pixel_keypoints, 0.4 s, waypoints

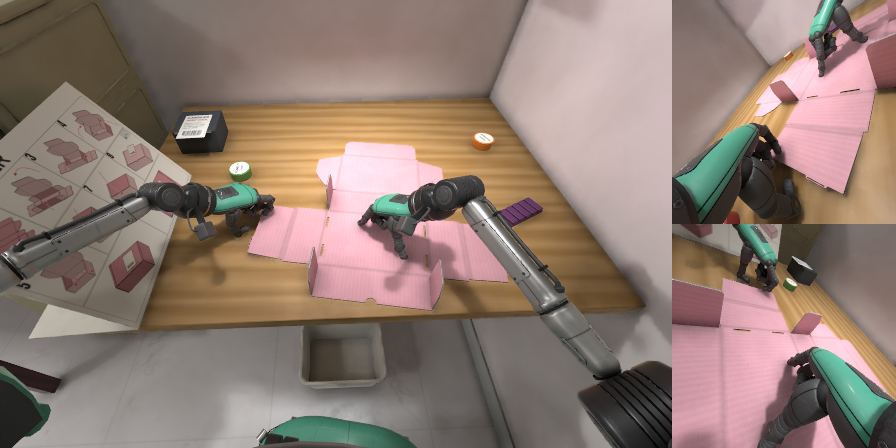R 98 30 647, -7 68 73, -68 -57 47, 78, tips 15 -17 120, 15 108 123, 6 44 74, -10 40 66, -21 39 60. L -183 -3 684, 15 52 84, -72 64 -27, 24, tips 17 -20 106, 16 -75 108, 6 -43 74, -10 -40 66, -21 -39 60. Base. Head 8 45. Camera 528, -1 -64 -77

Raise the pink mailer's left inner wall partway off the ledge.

R554464515559543514528507510t499501501i500503498m500500500r500500500l500500500 L401451509417505509429490506t500500500i500501500m500500500r500500500l500501500 B500500500 E500500
